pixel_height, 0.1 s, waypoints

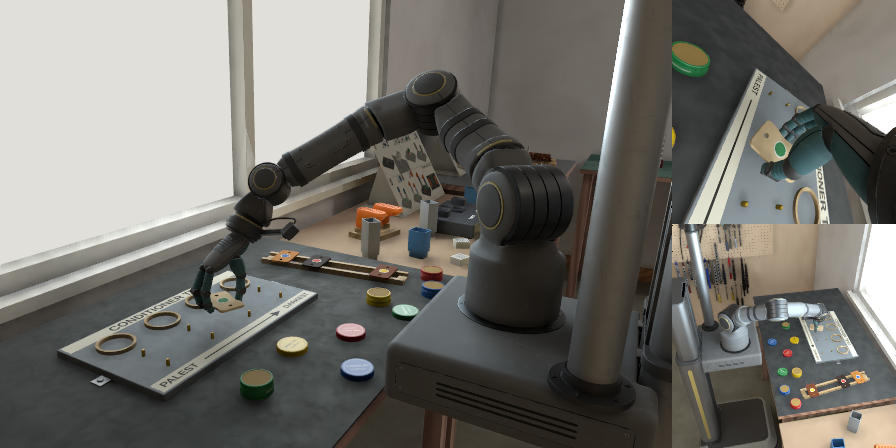R -184 390 848, 0 100 0, -78 0 -63, 41, tips 13 10 105, 18 64 106, 4 64 106. Base. Camera 453, 1 28 96, 100 -2 0

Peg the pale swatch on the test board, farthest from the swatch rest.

R177321061500471500498t500501500i500499500m500500500 B500499500
